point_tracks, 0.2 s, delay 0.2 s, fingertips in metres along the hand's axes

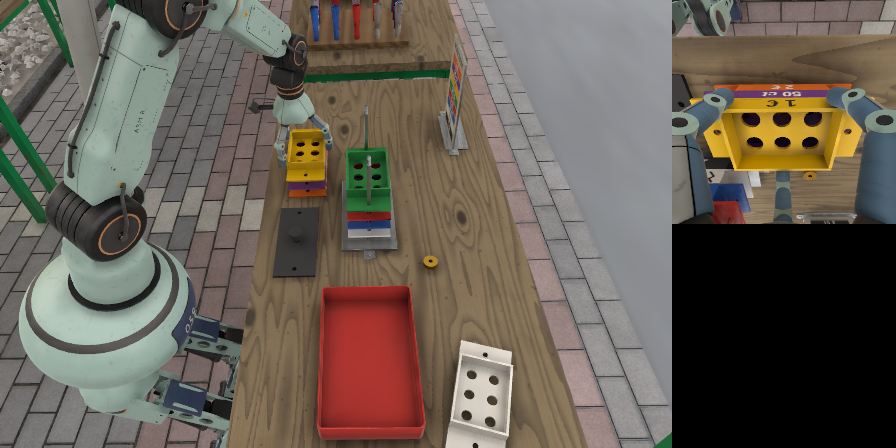R -92 -191 1201, 5 68 73, 52 -65 56, 115, tips 0 -64 148, 53 25 147, -64 35 146. Base. Camera 823, -5 -68 -73
0: (291.6, 103.2, 1.113)
1: (281.6, 160.9, 1.163)
2: (312.3, 130.4, 1.238)
3 thumb: (0.000, -0.064, 0.148)
4 index: (0.053, 0.025, 0.147)
5 middle: (-0.064, 0.035, 0.146)
base: (0.000, 0.000, 0.000)

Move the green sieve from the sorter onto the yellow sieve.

0: (288.9, 77.2, 1.061)
1: (275.2, 142.1, 1.104)
2: (314.0, 105.3, 1.195)
3 thumb: (0.000, -0.082, 0.147)
4 index: (0.072, 0.040, 0.146)
5 middle: (-0.071, 0.041, 0.147)
